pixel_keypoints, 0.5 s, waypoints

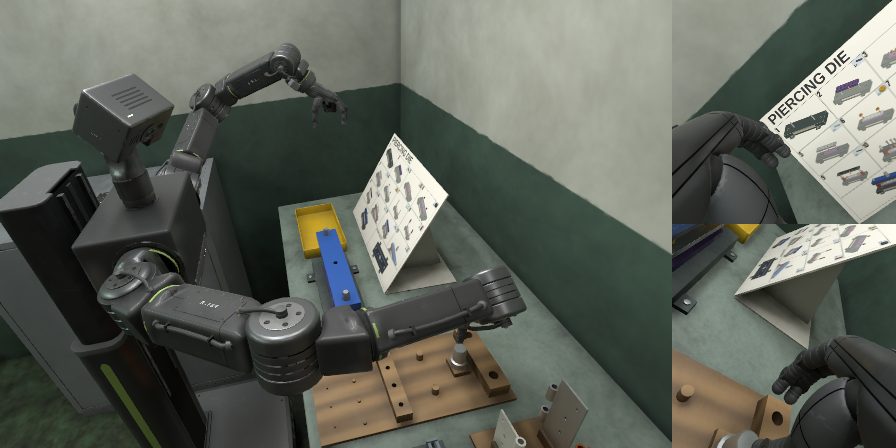R 227 193 716, 8 83 55, 4 -55 83, 37, tips 13 14 105, 20 64 105, 6 64 105, -8 34 56, -18 33 50. L -19 -291 1096, 9 84 54, -98 17 -11, 65, tips 13 0 104, 20 -78 105, 5 -78 105, -8 -34 56, -18 -33 50. Base. Camera 680, -9 -84 -54

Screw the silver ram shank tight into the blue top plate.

R629614532629702523619663529t500500500i500501501m500500500r500500500l500500501 L488283500476351500508345500t500501500i500499500m500500500r500500499l500500499
